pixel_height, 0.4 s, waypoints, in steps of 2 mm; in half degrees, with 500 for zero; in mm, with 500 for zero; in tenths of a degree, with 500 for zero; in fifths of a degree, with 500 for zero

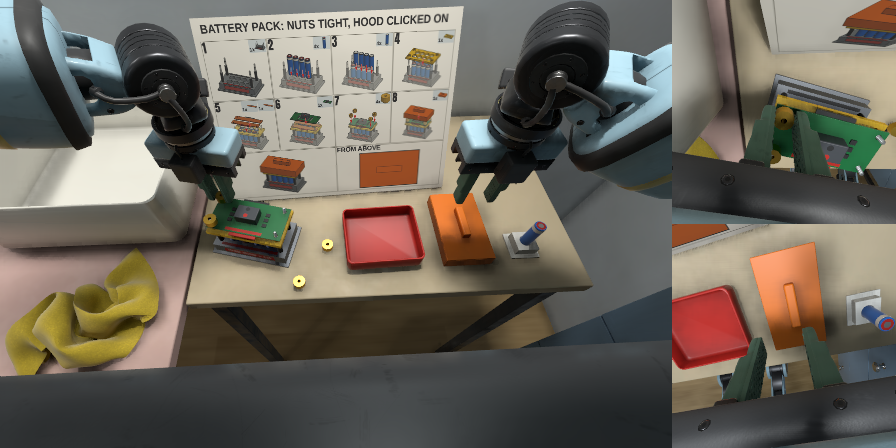R 209 370 288, 0 100 1, 100 0 6, 36. L -187 400 313, 0 100 1, 99 0 -17, 18. Base. Head -3 58. Camera 1296, 0 84 53, 100 0 0

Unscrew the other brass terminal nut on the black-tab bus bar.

R475193463 L219192447500394499494 B500500500 E500499
